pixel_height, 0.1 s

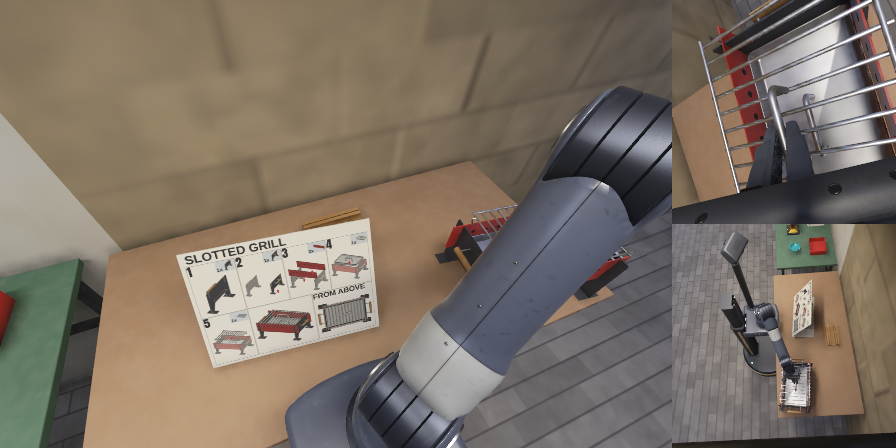R 527 555 487, 32 87 38, 22 32 -92, 7. Base. Camera 785, 0 75 66, 100 0 0

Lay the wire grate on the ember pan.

R553223229500501500493 B500500500
